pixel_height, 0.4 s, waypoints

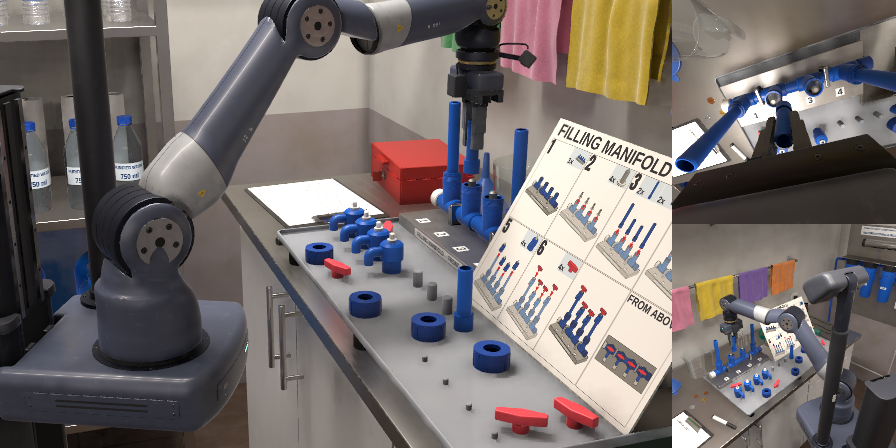R 228 347 1494, -1 100 0, 30 0 -95, 20. Base. Camera 580, 0 31 95, 100 1 0

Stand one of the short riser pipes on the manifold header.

R473141227500500500480
